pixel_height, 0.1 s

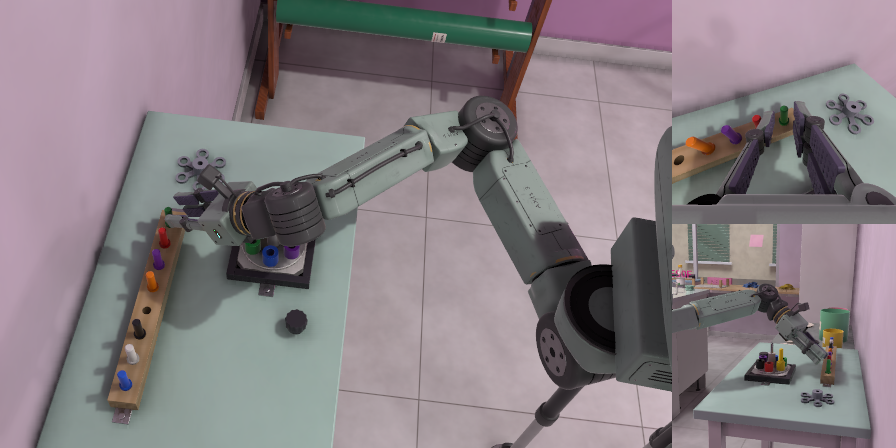R -173 976 685, -71 59 39, 48 0 88, 24. Base. Camera 1054, 5 82 57, 100 -7 0

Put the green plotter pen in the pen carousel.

R177212070500500500500 B500500500
